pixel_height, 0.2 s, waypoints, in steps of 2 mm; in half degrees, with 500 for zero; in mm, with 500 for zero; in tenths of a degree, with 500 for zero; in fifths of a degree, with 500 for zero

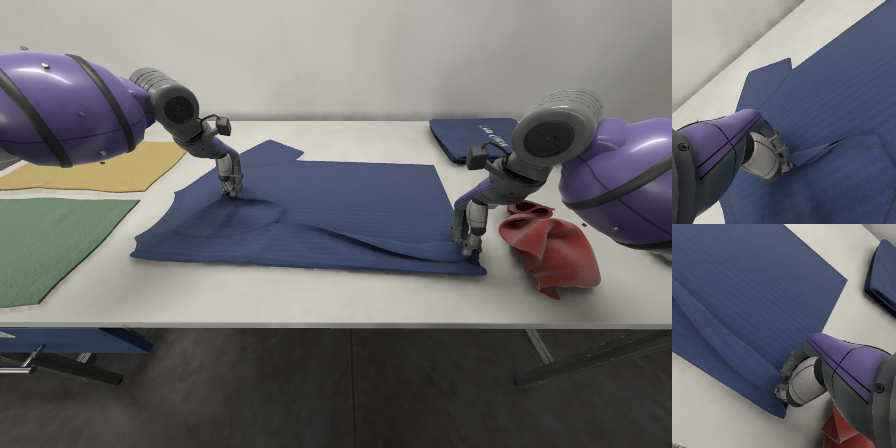R 238 328 254, -2 87 -50, 5 50 86, 2, tips 17 41 123, 20 58 124, 4 58 124, -12 54 122. L -243 328 424, -1 97 -26, -4 -26 -97, 0, tips 17 -44 122, 20 -58 126, 4 -55 125, -12 -53 122. Base. Head 0 46. Camera 1160, 0 72 70, 100 0 0

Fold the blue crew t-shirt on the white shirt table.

R464245418501500500513t498491501i501503501m500504501r500508499 L232190417500500500517t498514502i501497500m499494501r500493500 B500500500 E499500
